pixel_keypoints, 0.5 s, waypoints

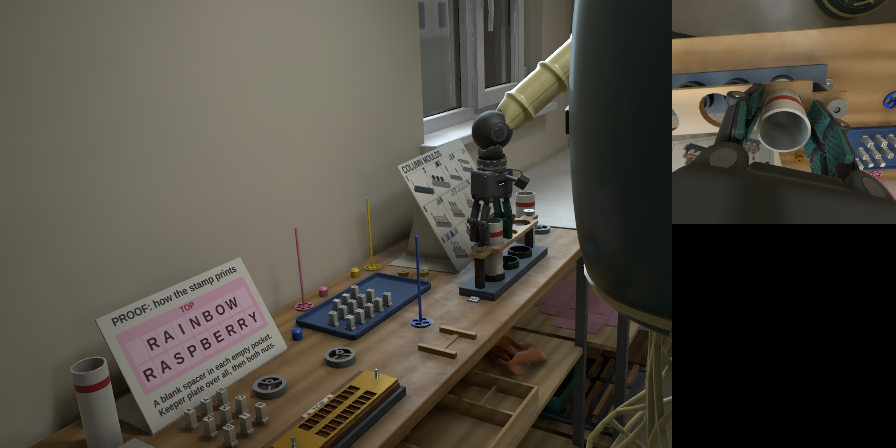R 350 21 1401, 6 96 27, -84 19 -51, 59. Camera 558, -8 -96 -27

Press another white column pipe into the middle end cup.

R648399484661473485636484484
